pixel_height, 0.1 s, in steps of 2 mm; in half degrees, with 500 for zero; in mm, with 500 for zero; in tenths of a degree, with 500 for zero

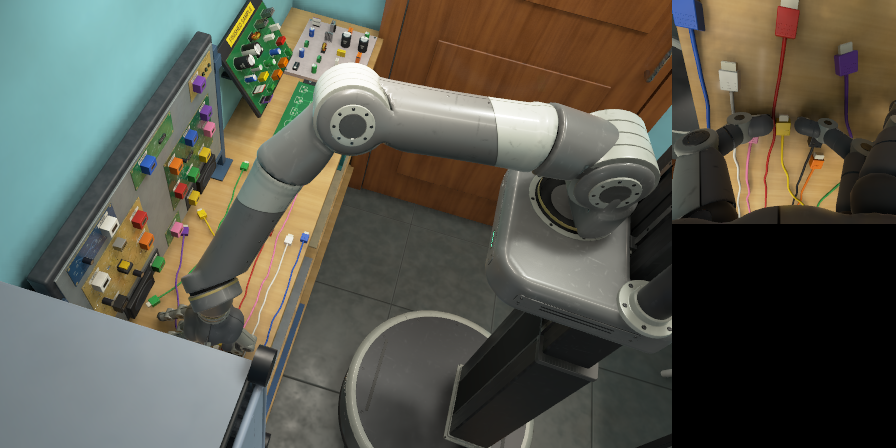R -123 1137 440, -4 100 1, -98 -4 18, 24, tips 0 -25 158, 30 125 157, 0 23 160, -30 125 157. Base. Camera 1946, 10 83 56, 99 -11 0

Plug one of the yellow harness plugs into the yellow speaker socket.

R217338404500500500501t500500500i500501500m500500500r500500500 B500500500
